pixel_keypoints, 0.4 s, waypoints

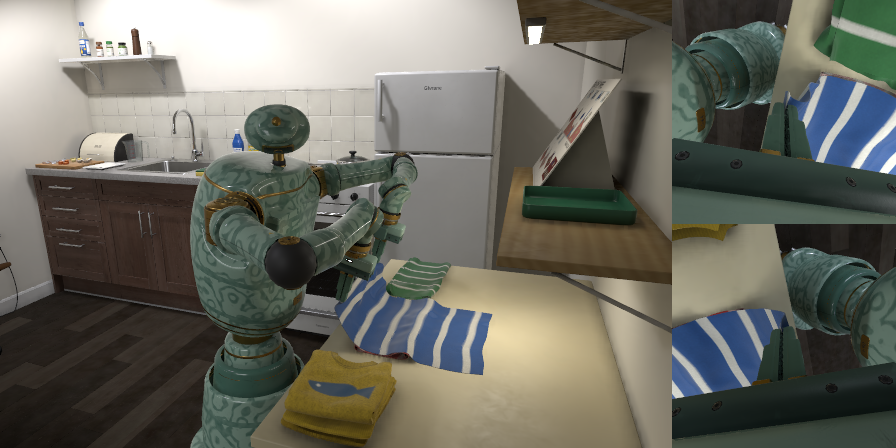R 15 175 1190, -23 91 36, -91 -33 26, 2. L 118 100 1441, -23 91 35, 91 33 -26, 2. Base. Camera 1392, -2 -96 -27

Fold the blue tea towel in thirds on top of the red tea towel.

R511549509500613510494611508 L544502507534556509530554507 B500500500
